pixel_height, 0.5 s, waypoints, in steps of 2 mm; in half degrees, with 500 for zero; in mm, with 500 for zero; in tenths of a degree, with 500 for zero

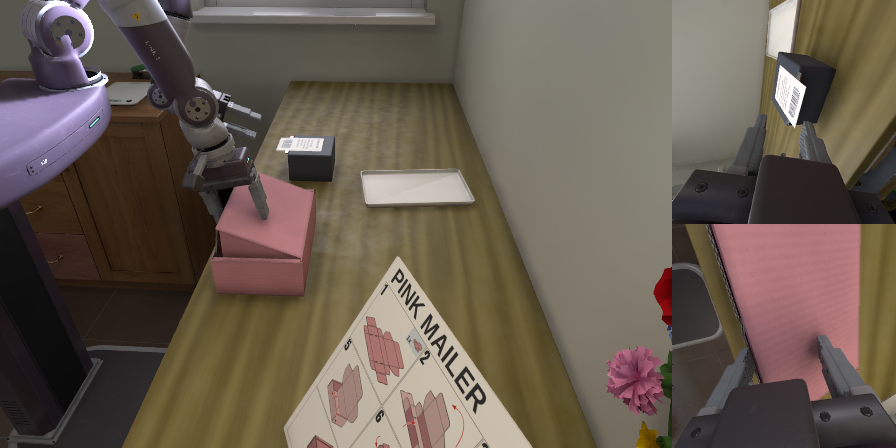R -177 484 737, 20 98 6, 98 -20 -6, 75. L -210 478 1127, 93 37 2, -37 93 4, 40. Base. Camera 1383, 0 57 82, 100 1 0

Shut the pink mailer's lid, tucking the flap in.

R241223436490501533499 L272140433499500492500 B500500500
